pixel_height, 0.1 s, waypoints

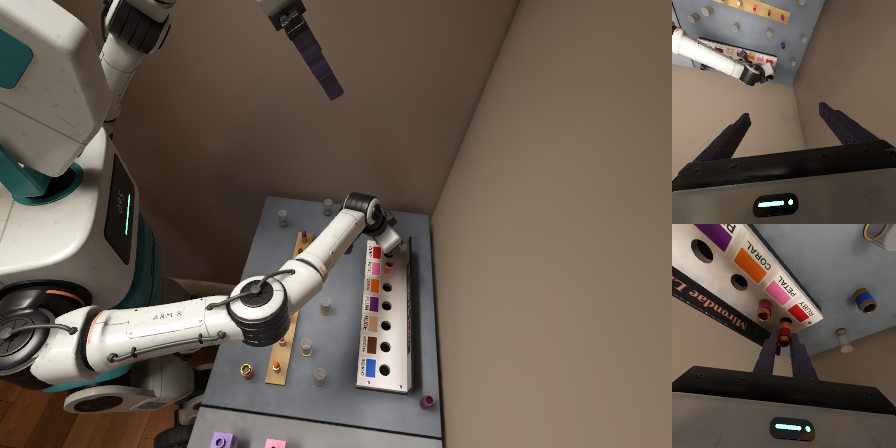R 186 780 547, 42 87 27, -54 0 84, 23. L -8 309 573, 48 87 14, -28 0 96, 128. Base. Camera 858, 4 79 62, 100 -5 0

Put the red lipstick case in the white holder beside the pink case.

R391244078500501500477 L321067549500500501500 B500500500
